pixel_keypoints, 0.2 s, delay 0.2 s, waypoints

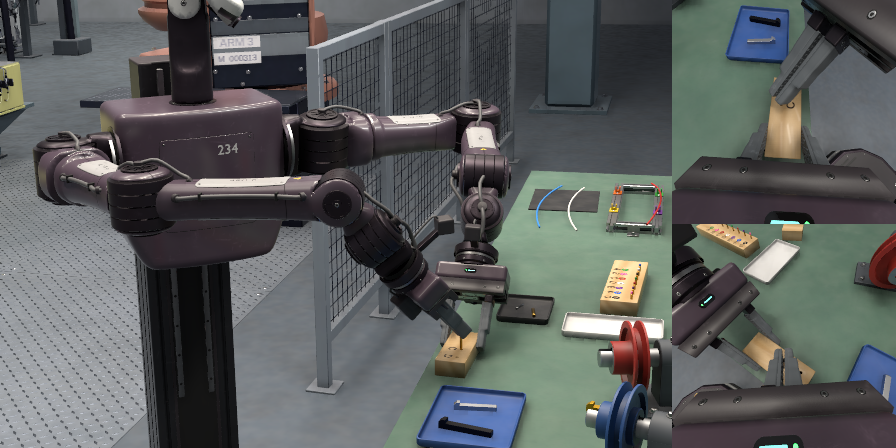R 184 153 1659, 63 64 44, 37 25 -90, 3. L 194 178 1711, -19 90 -39, -95 -6 31, 44. Camera 1526, -3 -96 -28

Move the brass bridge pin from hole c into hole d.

R570585486617658485622664488 L636568501608673501642679503
